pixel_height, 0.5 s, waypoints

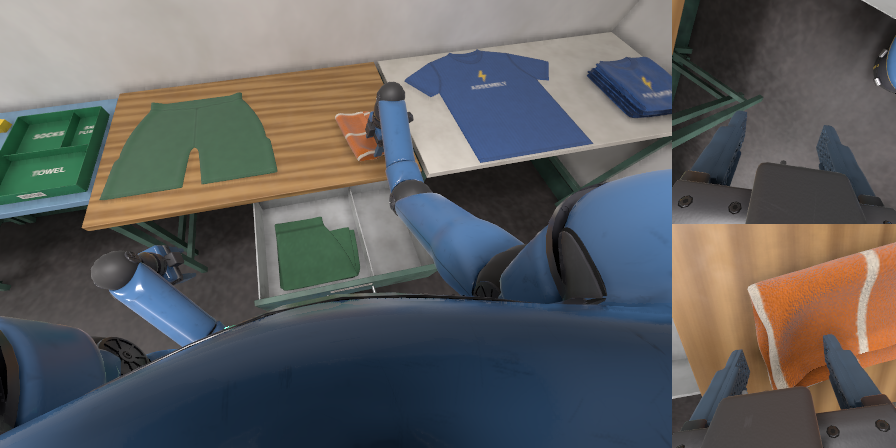R 141 671 650, -6 98 17, -31 -17 93, 74. L -442 671 191, -7 95 32, 48 31 -82, 70. Base. Camera 894, 0 90 43, 100 0 0

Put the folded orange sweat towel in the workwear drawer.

R372150185499499499500 L182263223 B500500500
